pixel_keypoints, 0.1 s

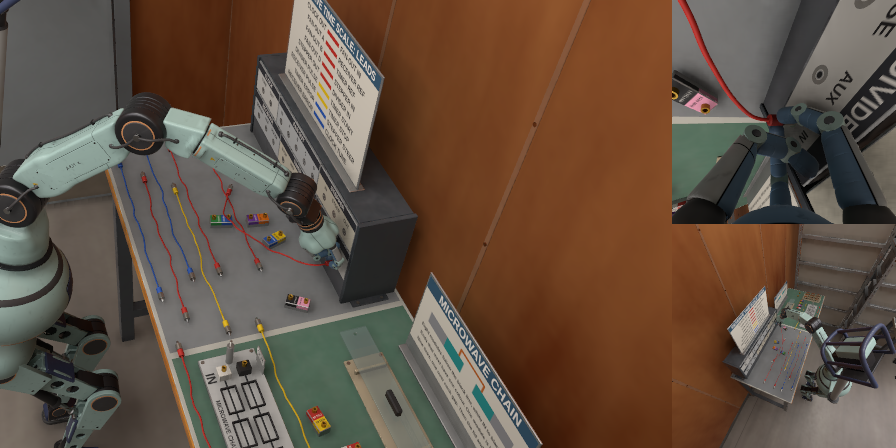R -8 87 1839, 30 59 75, 92 -40 -6, 15, tips 0 24 96, 10 -6 140, -12 -3 140. Base. Camera 1418, 16 -72 -68

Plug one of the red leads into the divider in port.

R478510499490556499497551499t500500500i483503491m517501491 B500500500
